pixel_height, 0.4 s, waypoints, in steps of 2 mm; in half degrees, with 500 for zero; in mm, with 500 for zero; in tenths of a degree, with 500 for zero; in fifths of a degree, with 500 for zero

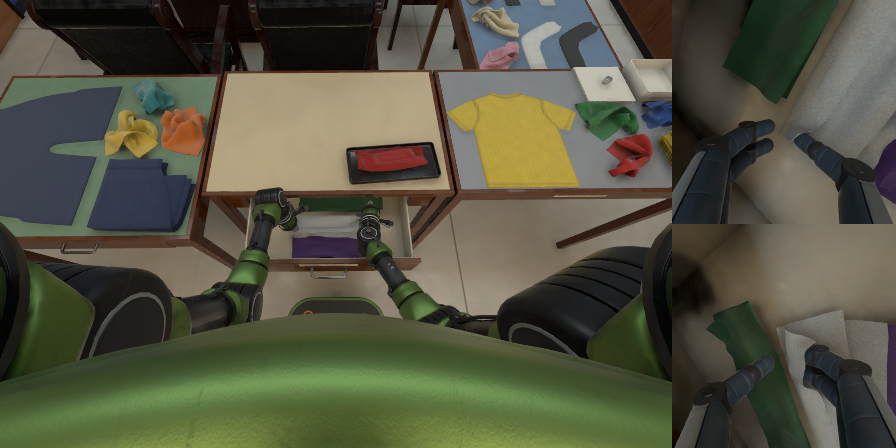R 116 966 411, 0 90 43, -21 43 -88, 20, tips 0 -19 145, 12 18 146, -12 18 146. L -171 968 410, -1 89 46, 39 43 -82, 21, tips 0 20 145, 12 -18 146, -12 -18 146. Base. Head 0 69. Camera 1638, 0 93 36, 100 0 0

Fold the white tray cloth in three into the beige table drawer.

R365213337510496498501t500499500i500501500m500501500 L291213336508505502499t500500500i500499500m500499500 B500500500
